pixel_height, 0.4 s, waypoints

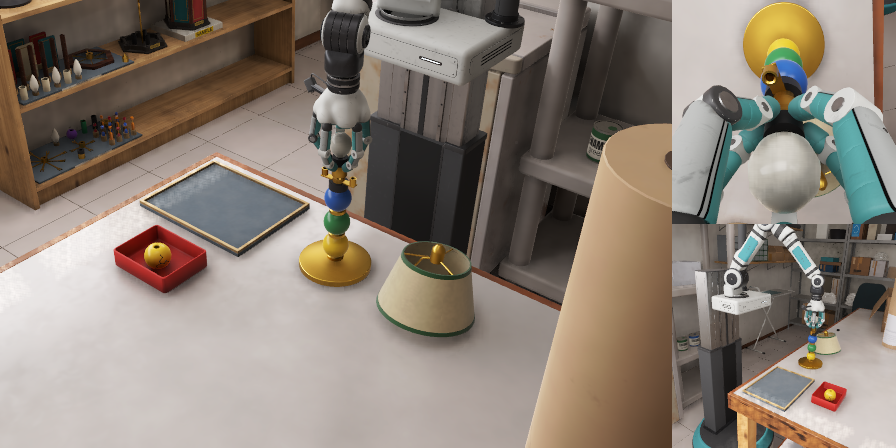R 36 756 1310, 0 100 0, 96 0 -29, 23, tips 0 -19 146, 18 -6 146, 11 16 146, -12 17 147, -19 -6 146. Base. Camera 1005, 2 57 82, 100 -4 0

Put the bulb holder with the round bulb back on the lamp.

R339159249500555500485t500521487i473509481m482477481r516474480l527511481
